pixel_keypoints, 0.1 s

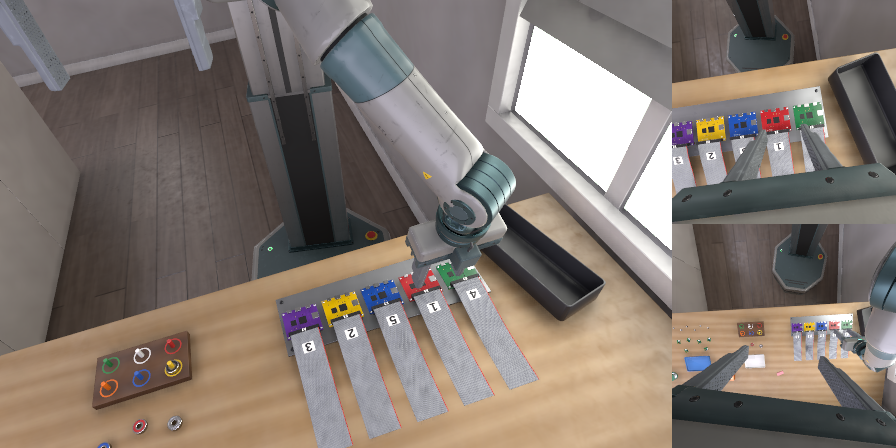R -192 -148 391, 10 67 73, 99 -13 -2, 128. L 174 85 728, 4 48 88, 95 -28 11, 62. Camera 678, -11 -67 -73

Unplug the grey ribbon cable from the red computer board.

R214089498213274498370241498 L602538512611572510567592510
